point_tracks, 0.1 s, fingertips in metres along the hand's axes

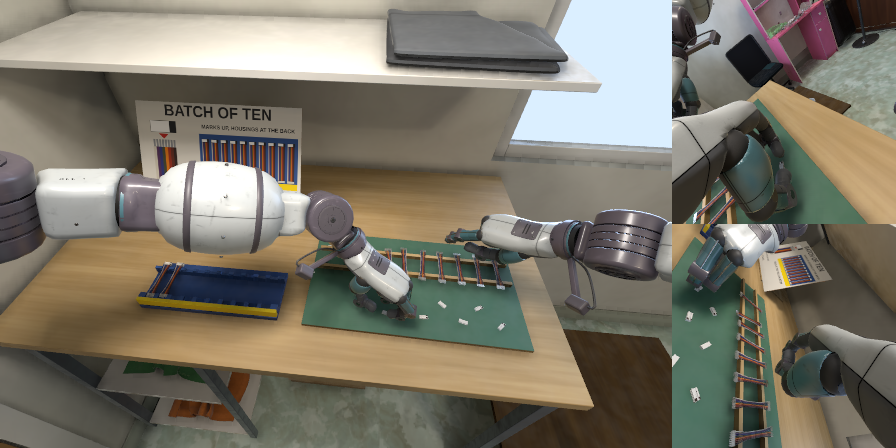R 323 59 692, 10 34 94, -80 -53 27, 0, tips 44 96 117, 40 136 149, 7 50 80. L 95 181 671, 7 71 70, -93 -21 31, 9, tips 24 -37 133, 26 -79 135, 9 -54 93. Base. Head 0 46. Camera 630, 0 -70 -72
0: (509.2, 233.7, 0.580)
1: (490.7, 253.5, 0.690)
2: (482.0, 248.2, 0.695)
3 thumb: (0.044, 0.096, 0.117)
4 index: (0.040, 0.136, 0.149)
5 middle: (0.007, 0.050, 0.080)
10: (383.0, 276.0, 0.587)
11: (374.1, 308.3, 0.676)
12: (387.9, 312.5, 0.667)
13 thumb: (0.024, -0.037, 0.133)
14 index: (0.026, -0.079, 0.135)
15 middle: (0.009, -0.054, 0.093)
base: (0.000, 0.000, 0.000)
head: (-0.001, 0.798)

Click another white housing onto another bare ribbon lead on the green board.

0: (509.2, 233.6, 0.580)
1: (490.7, 253.4, 0.690)
2: (482.0, 248.2, 0.695)
10: (384.8, 276.0, 0.589)
11: (375.4, 308.2, 0.678)
12: (389.1, 312.6, 0.669)
13 thumb: (0.025, -0.037, 0.133)
15 middle: (0.009, -0.055, 0.092)
